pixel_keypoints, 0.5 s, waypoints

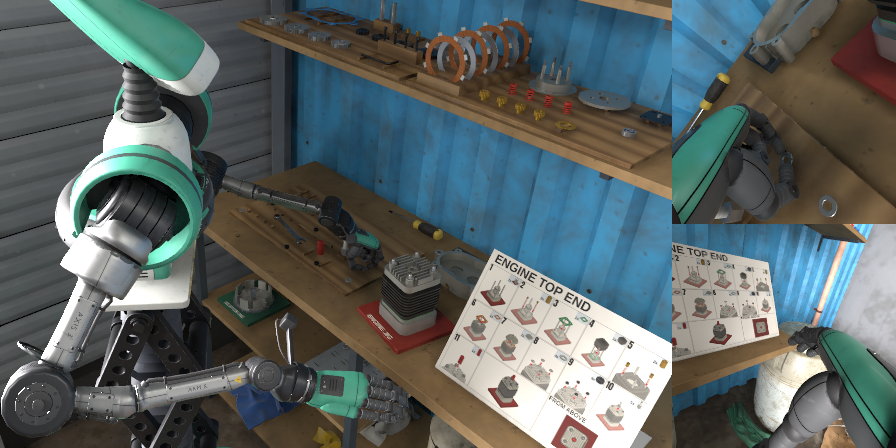R 58 317 1160, 43 53 73, 90 -16 -41, 96, tips 15 -21 118, 21 115 119, 4 116 120, -12 116 116, -28 111 97. L 78 124 1762, -5 84 53, -93 16 -34, 4, tips 17 -33 106, 18 -60 108, 7 -44 65, -10 -42 58, -21 -41 53. Base. Camera 1038, 5 -85 -52

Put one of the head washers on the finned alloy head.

R503726500503764499560759501t500500500i500500500m500500499r500500500l500502499 L539489452532548455538546453t500497498i501503498m500501502r500500501l500500502
